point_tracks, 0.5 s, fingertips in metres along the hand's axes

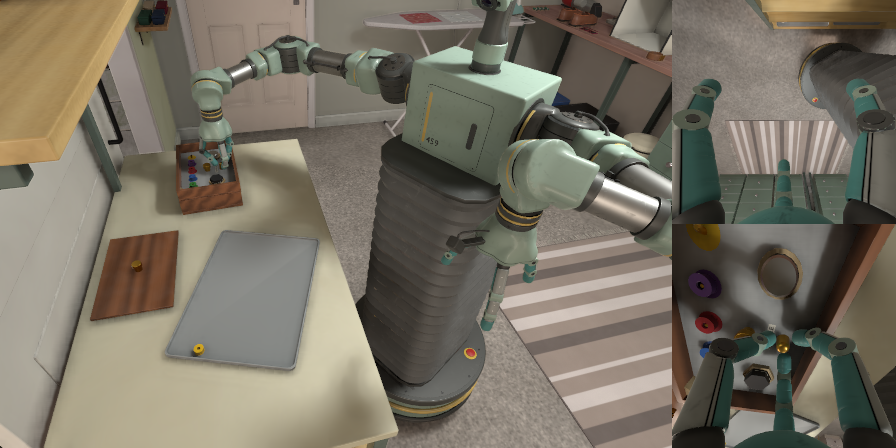R -360 -195 1240, -2 75 66, 100 0 4, 24, tips 0 -19 146, 18 9 146, -17 10 146. L 262 104 684, -3 75 66, -69 -49 53, 142, tips 0 82 147, 71 -41 147, -71 -41 147. Base. Camera 764, 3 -75 -66
0: (213.5, 125.9, 1.160)
1: (213.3, 160.7, 1.239)
2: (227.4, 160.8, 1.240)
3 thumb: (0.000, -0.019, 0.146)
4 index: (0.018, 0.009, 0.146)
5 middle: (-0.017, 0.010, 0.146)
10: (508.1, 232.6, 0.605)
11: (446.8, 258.1, 0.727)
12: (530.9, 311.8, 0.642)
13 thumb: (0.000, 0.082, 0.147)
14 index: (0.071, -0.041, 0.147)
15 middle: (-0.071, -0.041, 0.147)
base: (0.000, 0.000, 0.000)

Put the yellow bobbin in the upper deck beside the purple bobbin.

0: (210.5, 111.1, 1.129)
1: (210.4, 147.8, 1.208)
2: (225.1, 147.9, 1.209)
3 thumb: (0.000, -0.020, 0.146)
4 index: (0.017, 0.010, 0.147)
5 middle: (-0.018, 0.011, 0.146)
10: (508.3, 232.6, 0.605)
11: (447.0, 258.2, 0.727)
12: (531.1, 311.9, 0.642)
